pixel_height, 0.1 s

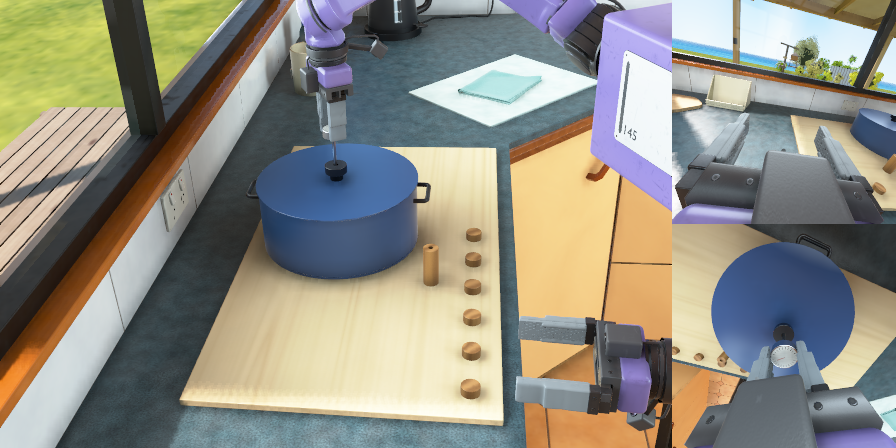R -43 582 1294, 0 100 0, -36 0 93, 35. L 175 605 698, -98 0 22, 22 0 98, 94. Base. Camera 817, -3 51 86, 100 6 0

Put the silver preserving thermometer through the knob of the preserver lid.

R334146199500500500489 L527357212 B500500500
